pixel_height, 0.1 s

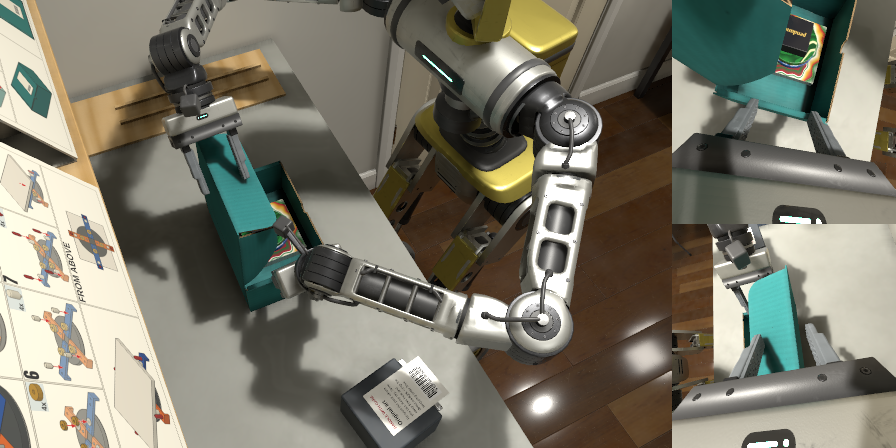R -170 799 628, 31 76 -57, -88 0 -47, 59. L -52 944 541, -25 84 48, 88 -1 48, 70. Base. Camera 1037, 1 83 56, 100 -2 0

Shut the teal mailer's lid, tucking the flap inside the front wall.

R222179235501500500499 L297271089499500500500 B500500500
